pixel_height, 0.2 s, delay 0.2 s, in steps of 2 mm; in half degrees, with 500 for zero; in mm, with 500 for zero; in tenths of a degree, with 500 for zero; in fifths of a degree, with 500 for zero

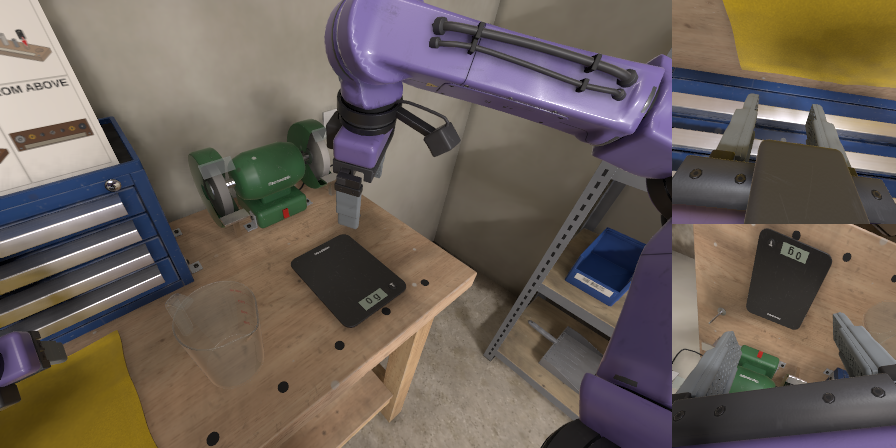R 37 255 375, 1 97 24, -38 22 -90, 94. L -423 426 204, -32 82 48, -82 1 -57, 51. Base. Head -25 40. Camera 1422, 0 64 77, 100 0 0

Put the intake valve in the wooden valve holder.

R365187575512461495500 L029364498
